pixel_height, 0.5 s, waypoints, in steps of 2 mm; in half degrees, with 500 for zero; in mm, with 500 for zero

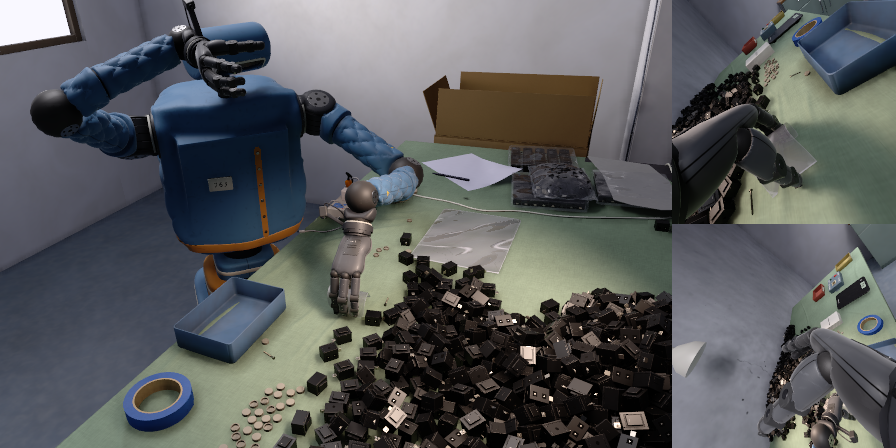R -177 162 1051, 96 2 -27, -26 30 -92, 96, tips 17 -13 122, 29 106 124, 6 107 125, -18 107 121. L -13 653 957, 0 100 -1, 27 1 96, 58, tips 16 -11 127, 27 -82 127, 6 -90 125, -17 -94 121. Camera 1420, -2 44 90, 100 5 0

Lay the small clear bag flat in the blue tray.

R247059629 L344299381499500500490t501493498i500502499m500504500r500508500
